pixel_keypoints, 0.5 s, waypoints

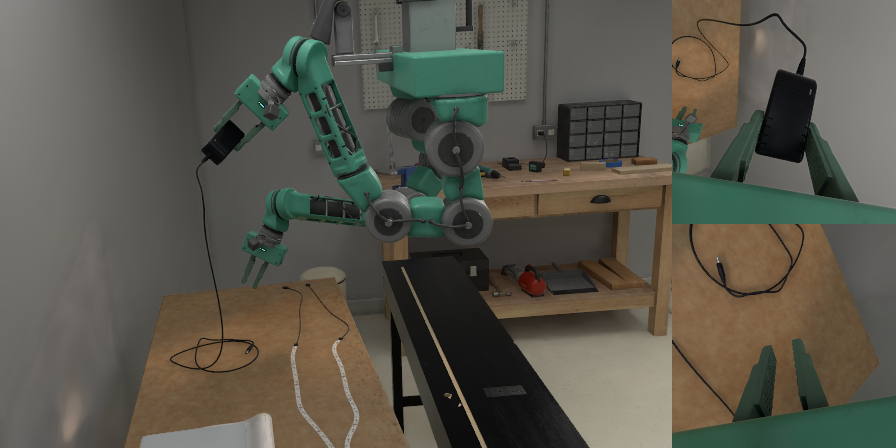R -236 168 1793, -41 91 12, -91 -42 7, 22. L -237 -183 1433, -72 66 24, -70 -66 -29, 48. Base. Camera 1633, -6 -96 -28

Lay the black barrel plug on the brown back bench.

R430496555419555560406545558 L437321563394368564414386573 B500500500
